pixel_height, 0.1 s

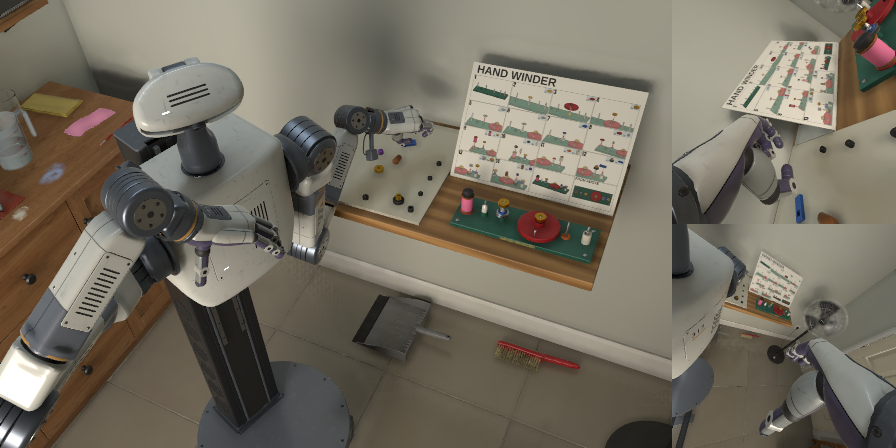R -219 728 678, -1 100 0, 83 0 56, 96, tips 15 -12 123, 21 106 124, 4 106 125, -13 107 122, -28 104 102. L 121 1088 1413, 37 83 41, -91 40 0, 15, tips 17 -26 107, 17 -68 108, 6 -43 74, -10 -40 66, -22 -39 59. Base. Camera 1186, -6 70 71, 100 9 0

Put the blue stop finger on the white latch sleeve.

R235260458 L411137092505520506501t500500500i500499500m500500500l500500500 B500500500
